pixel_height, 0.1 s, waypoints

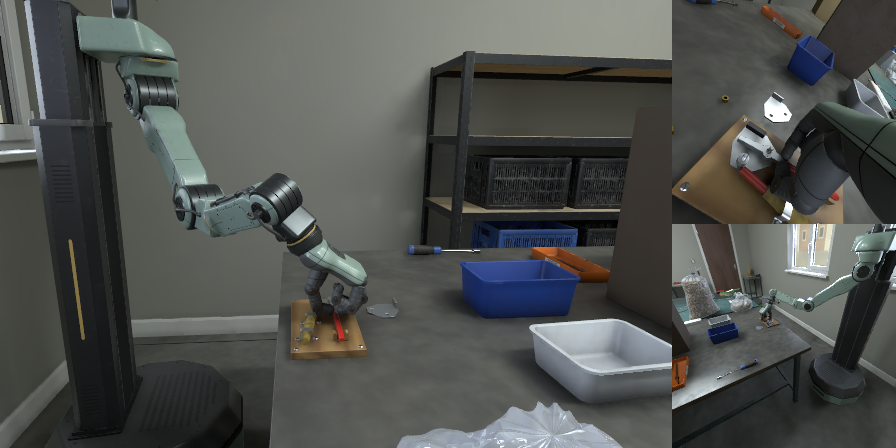R 5 343 727, -7 100 7, 99 6 13, 0, tips 23 43 129, 25 67 131, 8 54 76, -13 52 67. Base. Camera 361, 0 22 98, 100 -1 0

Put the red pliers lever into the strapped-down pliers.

R335316017499500499501t500498500i500501500m500500501r500499500 B500500500
